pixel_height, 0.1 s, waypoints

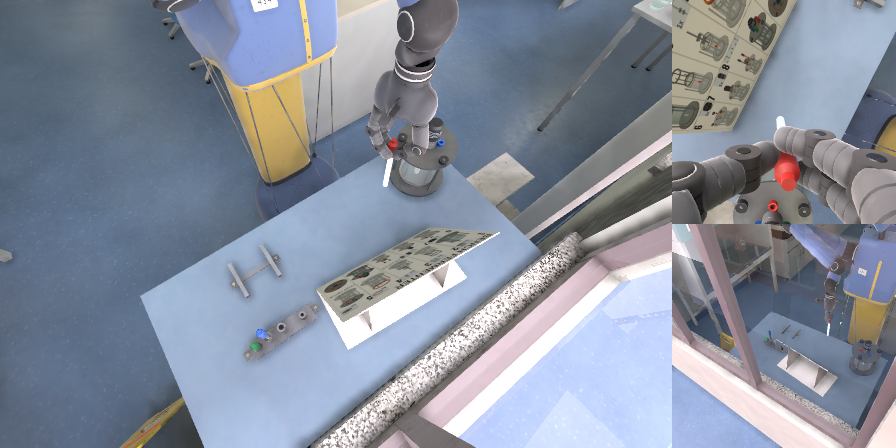R 119 514 416, -1 100 0, -81 0 59, 2, tips 0 -15 175, 15 1 174, -15 18 178. Base. Camera 922, 0 90 43, 100 0 0

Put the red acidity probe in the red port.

R407130414500492499498t500509496i500500500m500487495 B500500500
